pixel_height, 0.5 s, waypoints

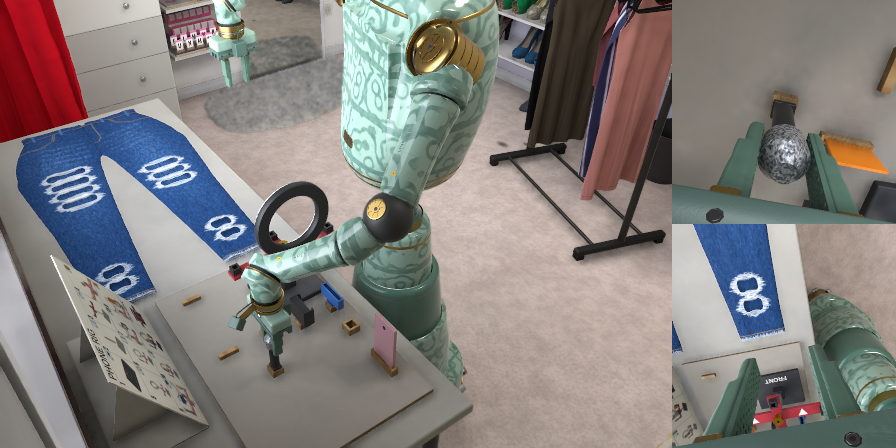R -274 684 1509, 0 100 0, 81 0 58, 41. L -164 1037 910, -1 100 0, -56 -1 83, 33. Base. Camera 1144, -1 61 79, 100 2 0

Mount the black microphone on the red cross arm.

R237078460 L269326160500497499490 B500500500
